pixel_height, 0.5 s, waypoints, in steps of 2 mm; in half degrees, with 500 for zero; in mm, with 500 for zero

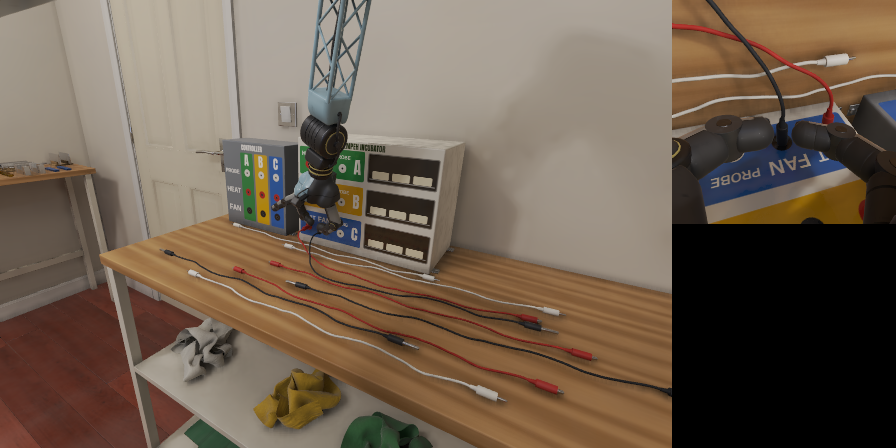R -50 317 875, -9 92 37, -80 -29 52, 13, tips 0 -20 158, 30 126 156, 0 16 160, -30 126 156. Camera 1222, 1 33 94, 100 -3 0

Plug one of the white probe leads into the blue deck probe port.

R293226459471559493503t500499500i500500500m500502500r500500500
